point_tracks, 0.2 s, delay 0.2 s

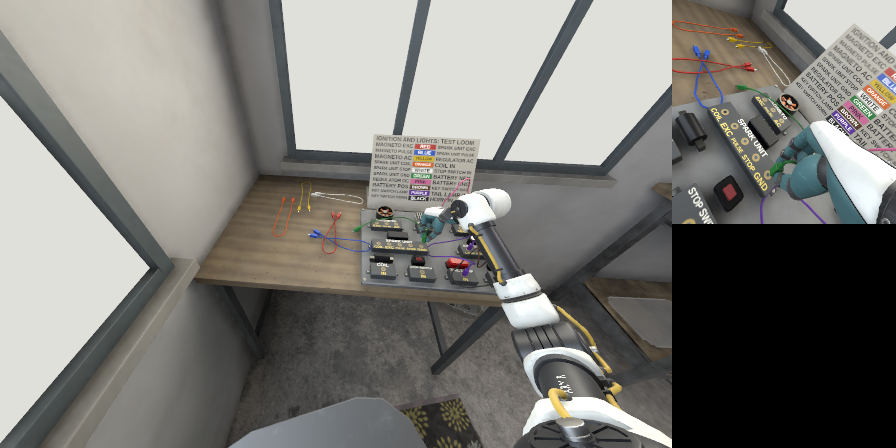R 293 39 732, -12 77 63, -36 -63 69, 0, tips 12 35 124, 18 55 125, 6 45 62, -10 43 56, -22 41 51. Base. Camera 594, 2 -74 -67
0: (439.8, 205.0, 0.656)
1: (426.6, 237.0, 0.725)
2: (422.7, 232.9, 0.739)
3: (0.012, 0.035, 0.124)
4: (0.018, 0.055, 0.125)
5: (0.006, 0.045, 0.062)
6: (-0.010, 0.043, 0.056)
7: (-0.022, 0.041, 0.051)
base: (0.000, 0.000, 0.000)

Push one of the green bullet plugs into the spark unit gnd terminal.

0: (440.6, 204.7, 0.658)
1: (426.0, 236.7, 0.726)
2: (422.4, 232.5, 0.740)
3: (0.022, 0.061, 0.113)
4: (0.020, 0.032, 0.114)
7: (-0.021, 0.040, 0.052)
